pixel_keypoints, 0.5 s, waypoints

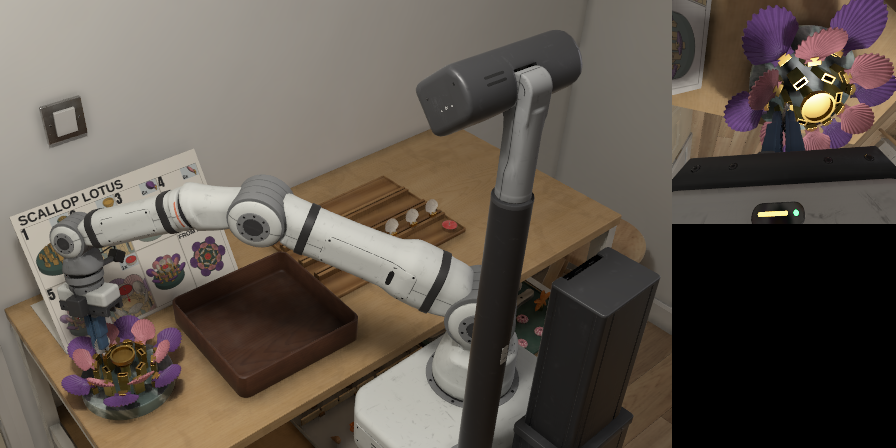R -452 225 1566, 9 92 39, 91 9 -40, 3. Base. Camera 1205, 0 -81 -59

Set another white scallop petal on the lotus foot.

R252589499258669501273674498 B500500500
